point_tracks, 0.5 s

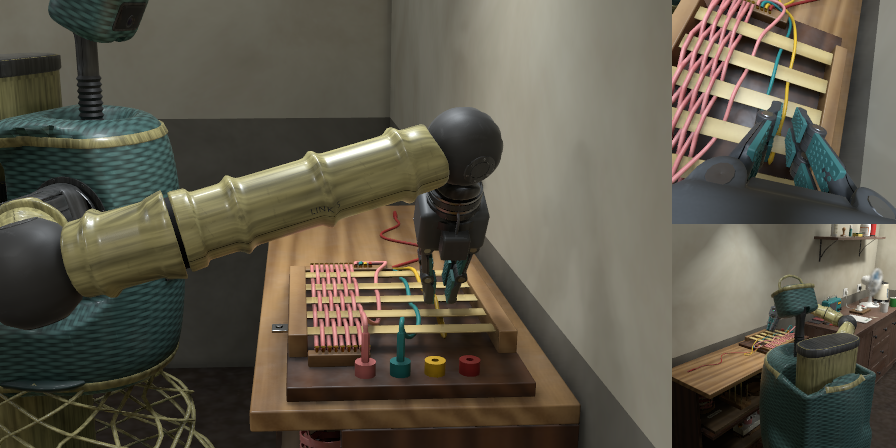R 135 74 1098, -3 69 72, 100 -2 5, 16. Base. Camera 432, 0 -97 -26
0: (449.6, 215.3, 1.011)
1: (424.5, 279.9, 1.097)
2: (452.0, 279.3, 1.099)
base: (0.000, 0.000, 0.000)

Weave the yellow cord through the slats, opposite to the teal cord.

0: (455.7, 241.4, 0.976)
1: (429.0, 305.7, 1.062)
2: (457.4, 305.2, 1.064)
